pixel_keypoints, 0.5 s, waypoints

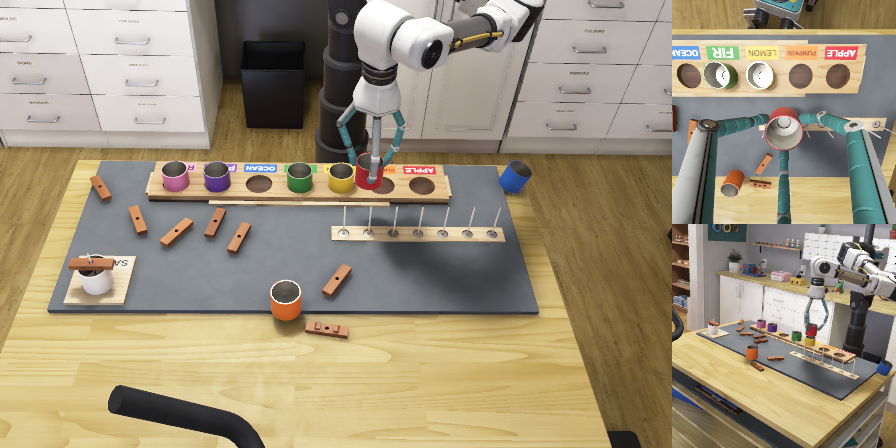R 66 -111 1221, -4 69 72, 88 37 -31, 51, tips 0 -32 199, 28 16 199, -28 16 199. Base. Camera 1818, 3 -69 -72

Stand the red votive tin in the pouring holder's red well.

R593318558572383552597397557t500503500i495497499m505497499 B500500500
